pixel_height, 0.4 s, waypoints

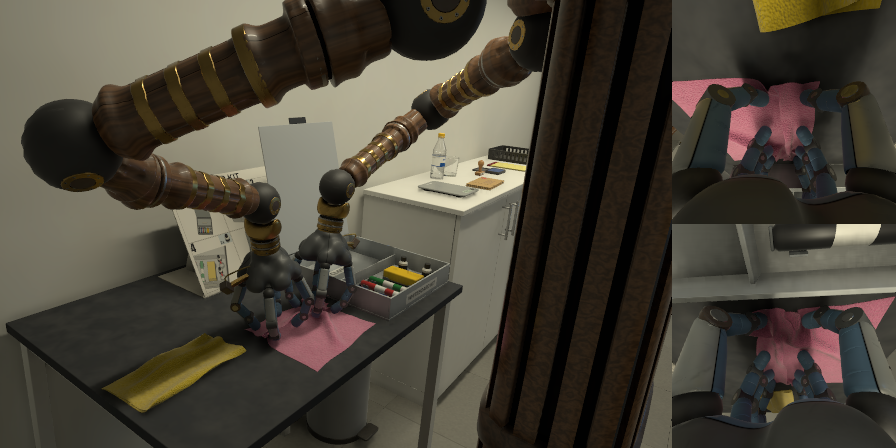R -19 536 1079, -13 98 -13, 8 -12 -99, 70, tips 0 -45 179, 46 1 178, 0 45 179, -45 0 178. L -102 537 983, 12 98 13, -99 12 -6, 66, tips 0 44 177, 41 0 177, 0 -42 177, -42 0 177. Base. Camera 560, 2 30 95, 100 -6 0

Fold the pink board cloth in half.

R316304019503500496483t500511500i486499500m500489500r510500500 L273323019497500503450t500477493i471500490m500528489r528500489 B500500500
